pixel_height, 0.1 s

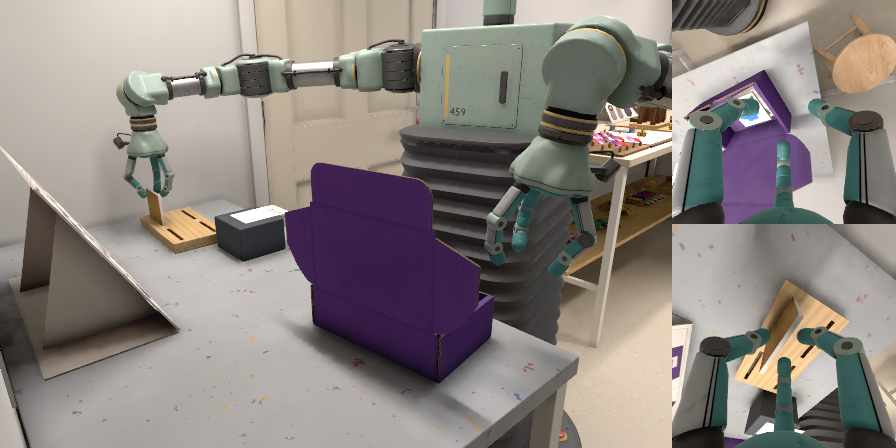R -460 313 1188, 0 100 0, 80 0 60, 37, tips 0 -26 146, 22 13 147, -23 14 146. L 235 252 587, -18 98 6, 75 17 -64, 64, tips 0 40 147, 35 -20 147, -35 -20 147. Base. Camera 416, -1 33 94, 100 3 0

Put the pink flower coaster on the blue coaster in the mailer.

R154194091500500500493t500504500i496498500m503498500 L525252163500500500499t500500500i500500500m499500500 B500500500
